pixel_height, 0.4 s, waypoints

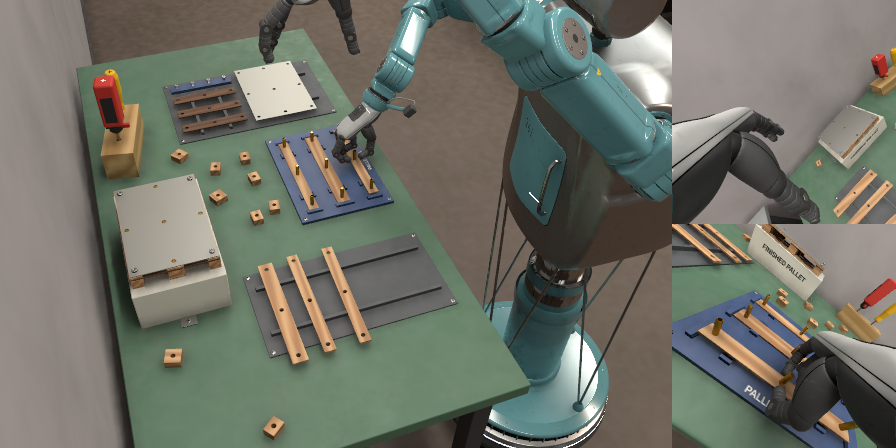R 42 1007 1224, 4 99 -10, -94 0 -33, 8, tips 18 30 107, 18 62 109, 7 45 63. L -33 481 825, -7 100 -2, 98 7 19, 96, tips 15 12 123, 21 -106 124, 4 -106 125. Base. Camera 1016, 0 70 71, 100 0 0

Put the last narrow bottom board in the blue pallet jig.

R353161004500500500492t500504498i501494497m500500500 L310047535501500499500 B500500500
